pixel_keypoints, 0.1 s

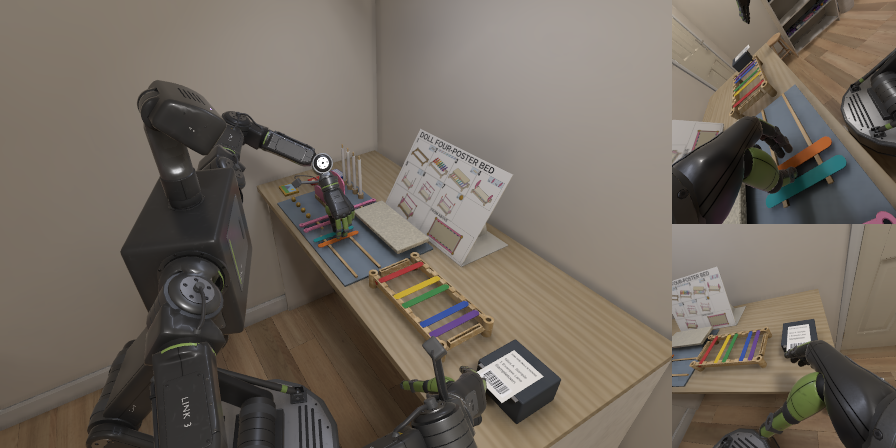R 179 275 737, -28 17 95, 95 -7 29, 96, tips 15 -12 123, 21 106 124, 4 106 125, -13 107 122, -28 104 102. L 5 25 1354, 7 82 57, -47 -48 74, 20, tips 15 -29 125, 24 -64 126, 6 -64 125, -10 -40 66, -21 -39 59. Base. Camera 839, -7 -82 -57

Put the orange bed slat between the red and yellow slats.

R639752500570739500627721500 L498463499499507496503514501t500500500r500500499l500500500 B500500500
